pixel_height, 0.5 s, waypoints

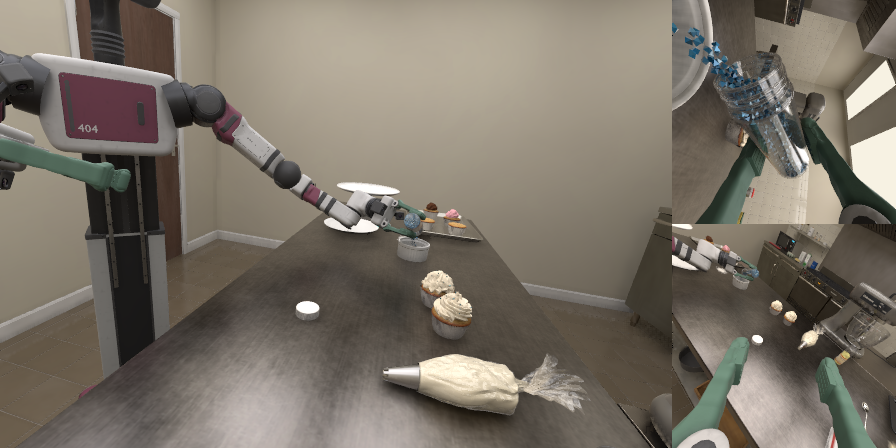R -271 72 377, 90 29 32, 39 -21 -90, 76. L 224 198 779, 62 5 -78, 39 -88 26, 37. Camera 318, 3 27 96, 100 -10 0

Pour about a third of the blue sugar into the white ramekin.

R106176246 L413223120500500500494
